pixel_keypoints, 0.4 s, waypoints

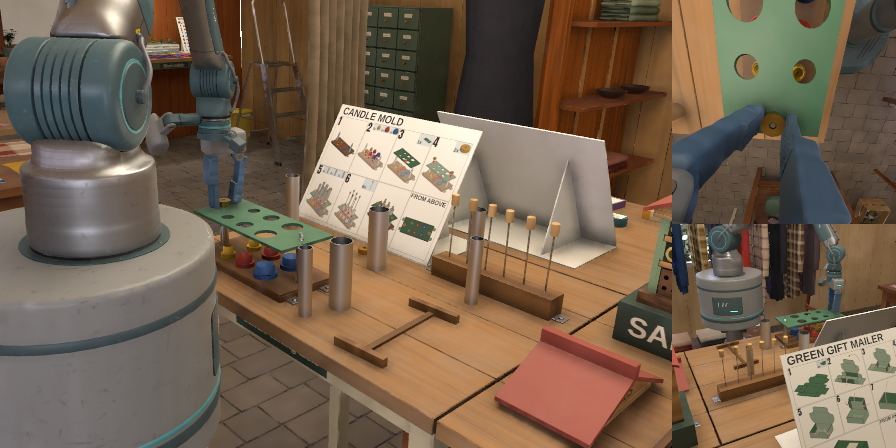R -245 -46 1346, -2 95 32, -86 14 -49, 27. Base. Camera 522, 3 -94 -33

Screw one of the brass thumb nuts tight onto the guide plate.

R380379508386464497378462519 B500500500
